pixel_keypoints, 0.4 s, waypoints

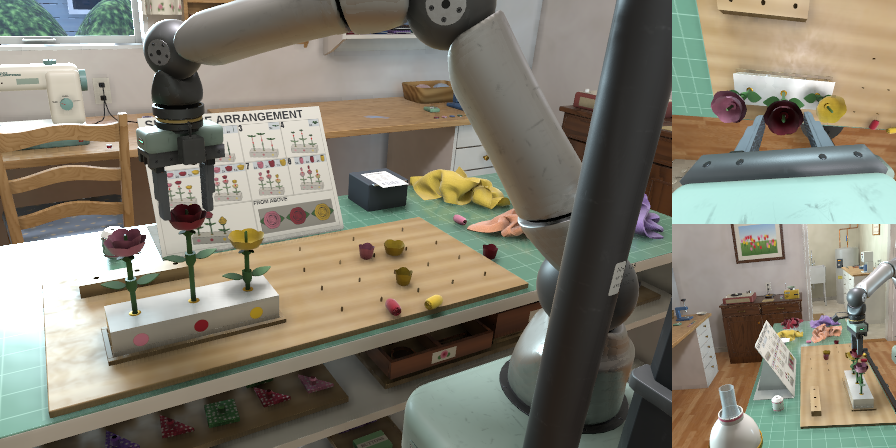R -222 -26 824, -3 92 39, 80 -21 56, 56. Camera 526, 3 -92 -39

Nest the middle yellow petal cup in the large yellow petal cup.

R346337496328464496376450496
